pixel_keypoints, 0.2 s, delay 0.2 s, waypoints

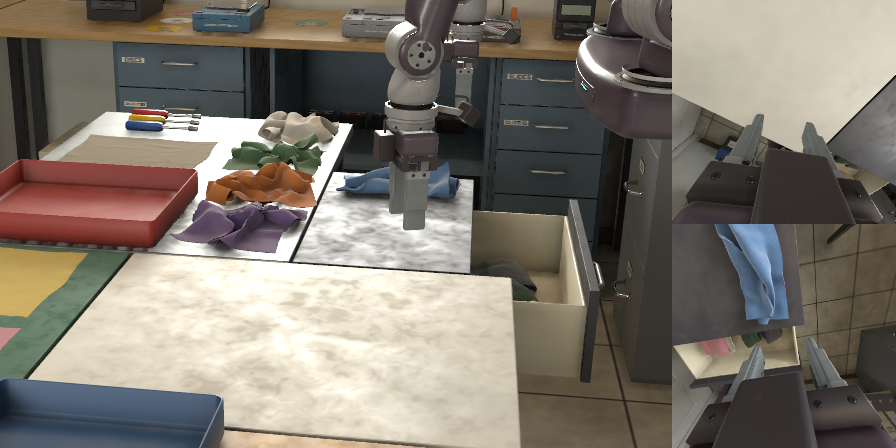R 246 -238 2056, -1 94 34, 12 -34 93, 60. L 96 -16 1448, -2 94 35, -23 -34 91, 56. Base. Camera 1456, 2 -94 -34

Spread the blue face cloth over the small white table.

R627227487624328486624314487 L573355499561468499577496499 B500474500
